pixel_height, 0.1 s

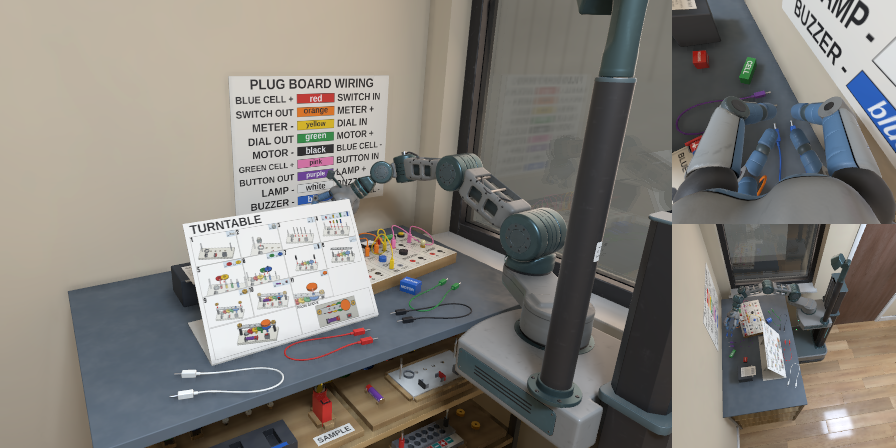R -57 499 1455, -78 62 -1, 35 45 82, 33, tips 0 -26 158, 26 0 158, 0 26 158, -26 0 157. Base. Camera 610, 1 33 94, 100 -2 0

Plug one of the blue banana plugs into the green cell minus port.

R312233070485505502500i500500500m500500500r500500500 B500500500
